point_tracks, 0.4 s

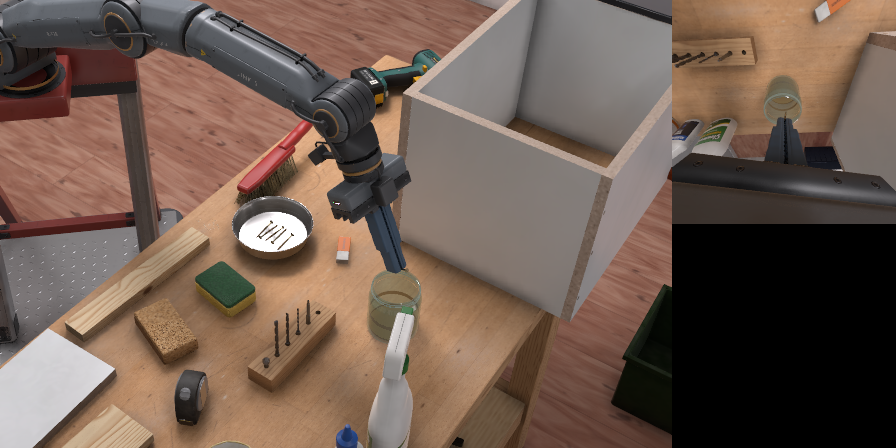R 94 62 1456, 31 84 45, 71 -52 48, 2. Camera 1186, 2 -73 -68
0: (372.2, 198.0, 1.402)
1: (389.2, 265.3, 1.451)
2: (398.6, 257.8, 1.461)

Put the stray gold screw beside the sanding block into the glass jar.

0: (373.9, 200.2, 1.404)
1: (391.5, 267.0, 1.453)
2: (399.9, 260.2, 1.463)
